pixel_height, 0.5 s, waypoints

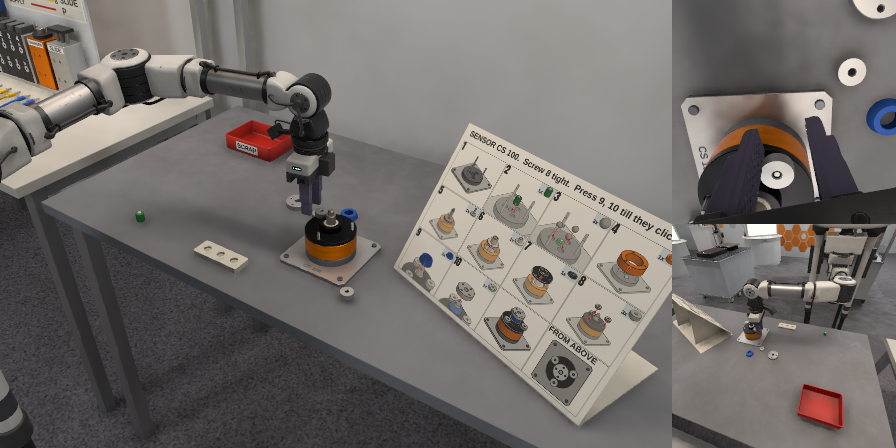R -47 610 961, 0 100 0, 39 0 92, 32. Base. Camera 693, 0 57 82, 100 0 0

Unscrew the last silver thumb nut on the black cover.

R336202082500500500500 B500500500
